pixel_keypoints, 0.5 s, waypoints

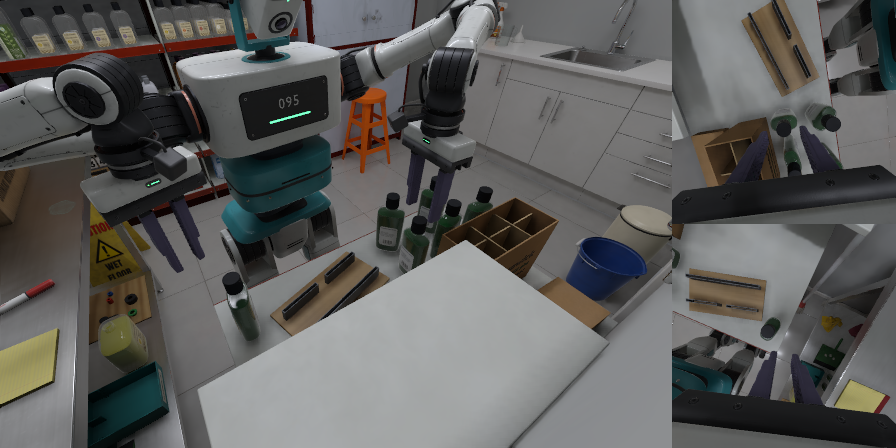R -244 53 487, 2 76 65, -67 49 -55, 26. L 180 -36 622, 2 76 65, -47 -56 68, 58. Base. Camera 586, -2 -76 -65

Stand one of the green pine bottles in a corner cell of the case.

R320457500 L591428554570484545594514550 B500500500
